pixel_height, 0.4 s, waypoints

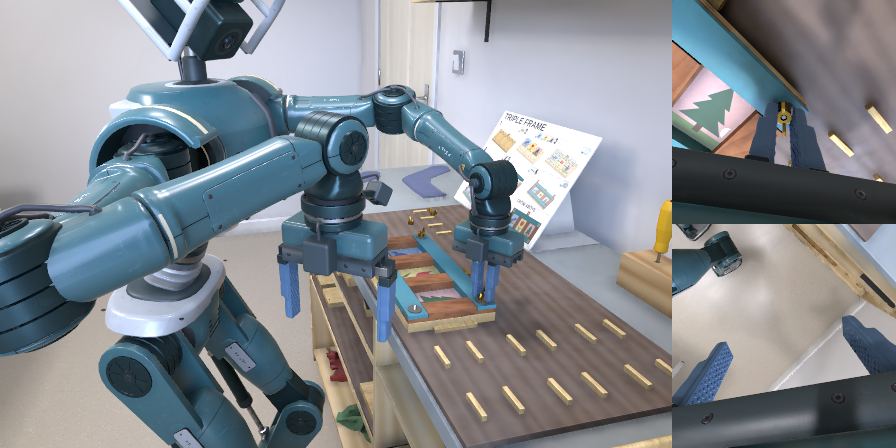R -7 321 518, 0 100 0, 89 0 -45, 110. L 254 451 802, 1 100 0, 70 0 -72, 14. Base. Camera 515, -1 36 93, 100 2 0

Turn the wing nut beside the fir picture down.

L483291064500554500496 B500500500
